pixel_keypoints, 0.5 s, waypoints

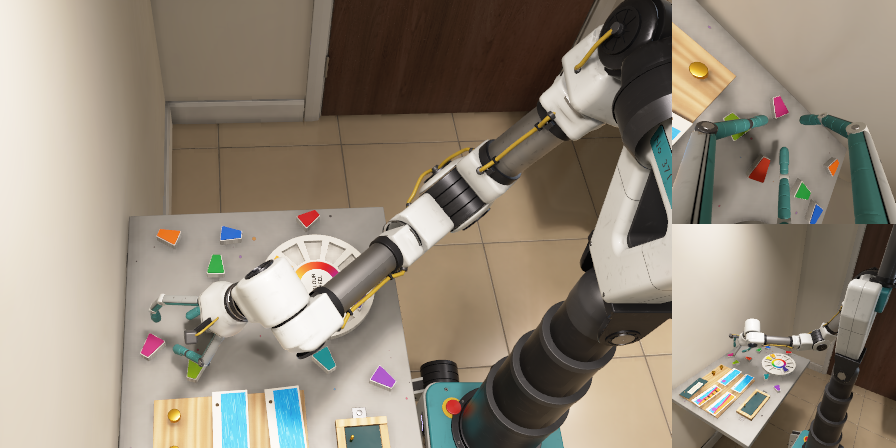R -268 172 1276, -62 28 73, -16 -96 22, 56, tips 0 -35 200, 30 17 199, -30 18 199. Base. Camera 1251, 9 -53 -84

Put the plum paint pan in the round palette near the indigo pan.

R342666500306706501313634504t500499500i499499500m500500500 B500499500
